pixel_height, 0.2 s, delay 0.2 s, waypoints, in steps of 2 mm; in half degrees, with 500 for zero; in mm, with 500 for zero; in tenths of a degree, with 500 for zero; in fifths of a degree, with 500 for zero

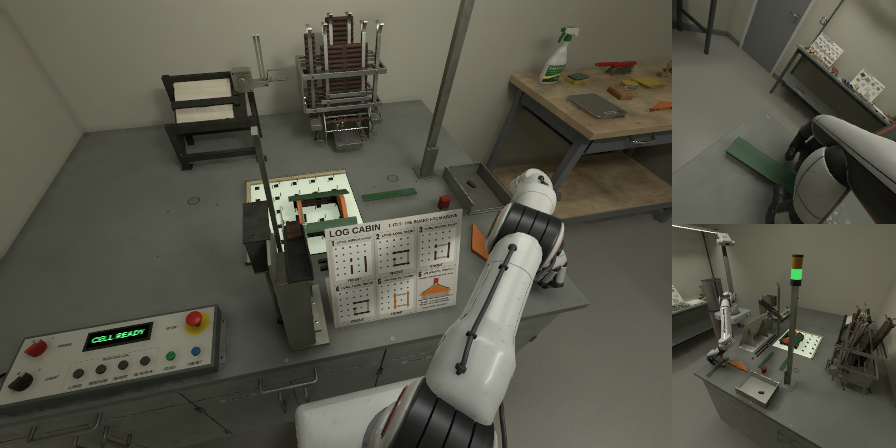R 606 829 552, 0 100 0, 32 0 -95, 26, tips 24 33 155, 24 99 157, 9 62 106, -14 57 93, -31 55 85. Base. Head -12 47. Camera 1642, 0 73 68, 100 0 0

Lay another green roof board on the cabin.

R527276399500499500500t500500500i499500500m500500499r500501499l500501500 B500500500 E501500
